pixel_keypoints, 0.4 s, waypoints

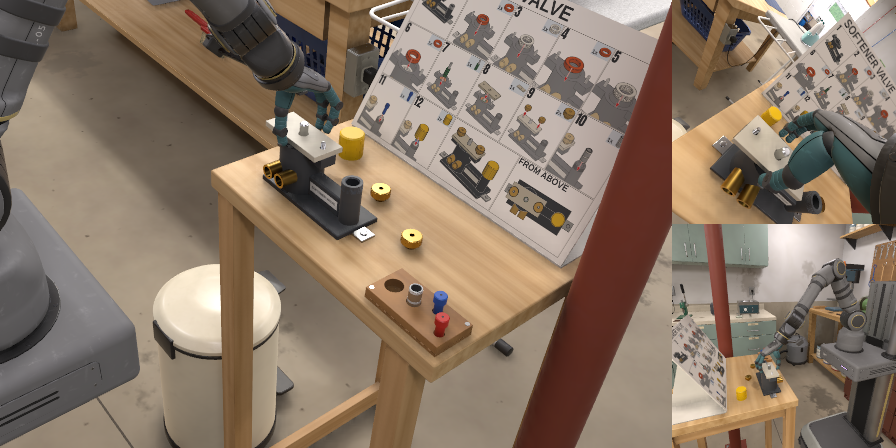R -44 -126 1054, -6 79 61, 77 -35 53, 57, tips 13 5 104, 20 73 105, 5 75 105. Base. Camera 644, 7 -78 -62

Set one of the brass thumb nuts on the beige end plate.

R475228492450363494492340492t500499500i500500500m500498500 B500500500
